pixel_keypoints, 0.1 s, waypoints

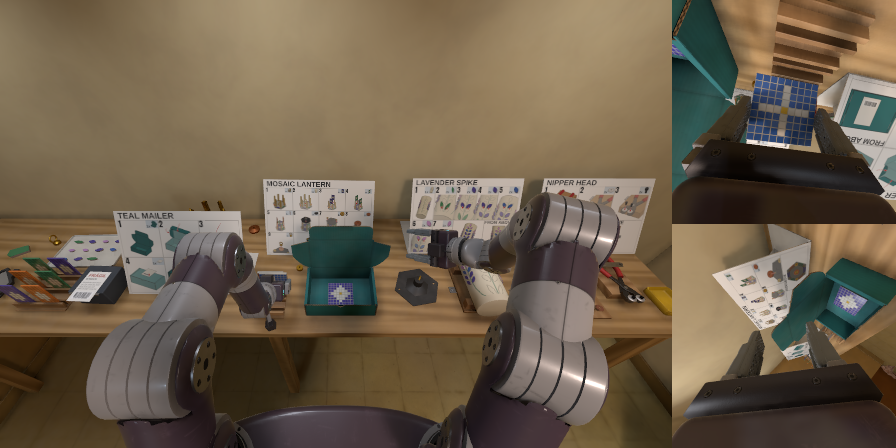R 219 56 786, -62 -7 78, 0 100 9, 60. L -201 194 889, -3 0 100, -100 2 -3, 88. Base. Camera 865, 0 -72 -70

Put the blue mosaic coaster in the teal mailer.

R615537500575507500575548500 L438578491432581491462580485 B500500500
